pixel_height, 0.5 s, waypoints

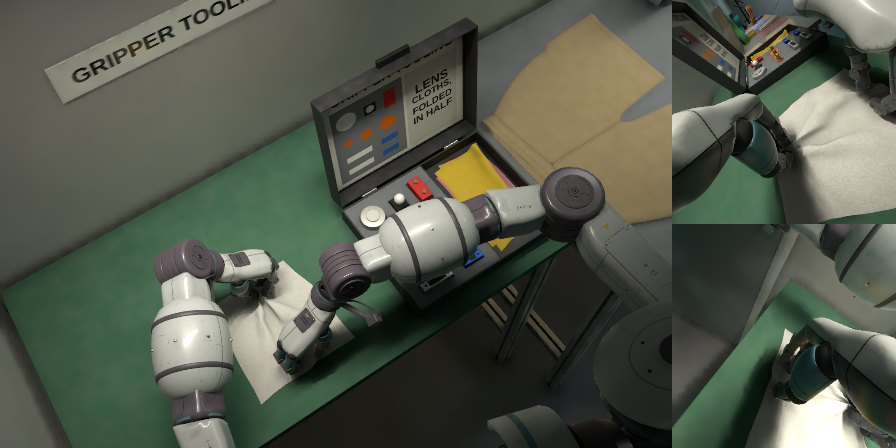R -119 1469 521, 1 100 0, -84 1 -55, 34, tips 22 31 155, 30 95 154, 6 78 155. L -232 1471 669, 0 100 0, -83 0 -55, 9, tips 22 -44 151, 30 -71 153, 6 -76 153. Base. Camera 1490, -4 87 49, 100 4 0

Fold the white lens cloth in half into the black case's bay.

R307354017500500501466t502529492i500482497m500489497 L257290015500500500498t500499500i500500500m500502500 B500500500
